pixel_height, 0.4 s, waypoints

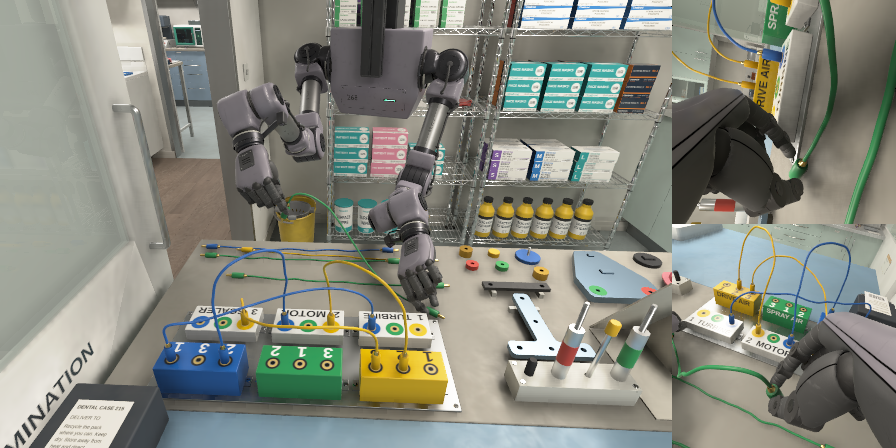R -110 363 729, 42 91 3, -1 4 -100, 1, tips 13 35 124, 21 57 125, 5 45 63, -12 43 56, -28 40 51. L 193 516 602, 47 73 -50, 53 22 82, 11, tips 15 -28 124, 22 -65 125, 5 -43 74, -11 -40 66, -27 -38 59. Base. Camera 537, 0 48 88, 100 -1 0

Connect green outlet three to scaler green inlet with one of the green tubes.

R282206174500500500499t503509498i499491496m500499501r500500500l500500500 L428306013497500498501t501499500i500500500m500500500r500500500l500500500 B500500500
